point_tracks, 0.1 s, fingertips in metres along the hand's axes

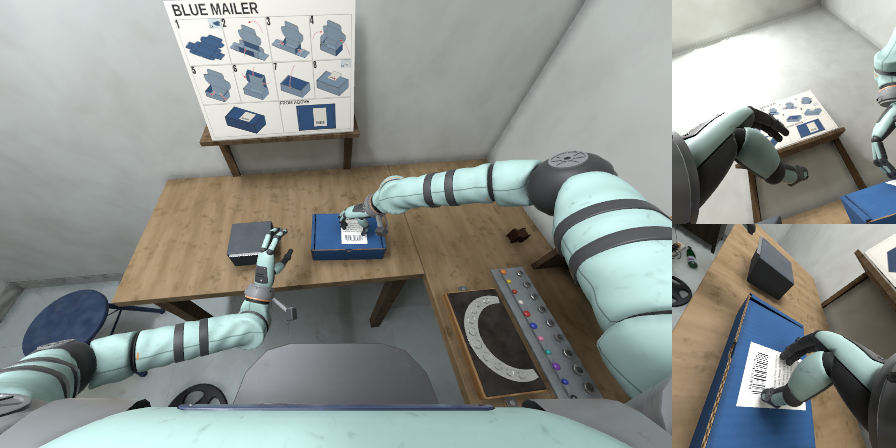R 55 17 713, 5 61 79, -89 -33 31, 48, tips 13 11 104, 17 71 105, 3 72 105. L -124 46 591, 39 -56 73, 19 83 53, 49, tips 13 -8 104, 18 -70 106, 4 -71 105. Base. Head 0 52. Camera 662, 0 -59 -80
0: (353.9, 201.2, 0.619)
1: (363.8, 232.5, 0.703)
2: (343.1, 224.8, 0.724)
3 thumb: (0.013, 0.011, 0.104)
4 index: (0.017, 0.071, 0.105)
5 middle: (0.003, 0.072, 0.105)
10: (254.2, 276.5, 0.503)
11: (289.1, 252.3, 0.609)
12: (280.8, 230.3, 0.572)
13 thumb: (0.013, -0.008, 0.104)
14 index: (0.018, -0.070, 0.106)
15 middle: (0.004, -0.071, 0.105)
base: (0.000, 0.000, 0.000)
head: (0.001, 0.906)

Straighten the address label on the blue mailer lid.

0: (359.4, 201.9, 0.624)
1: (369.1, 233.1, 0.707)
2: (348.4, 225.5, 0.729)
4 index: (0.017, 0.070, 0.106)
5 middle: (0.002, 0.071, 0.107)
10: (254.6, 276.2, 0.503)
11: (289.4, 252.1, 0.610)
12: (281.1, 230.0, 0.573)
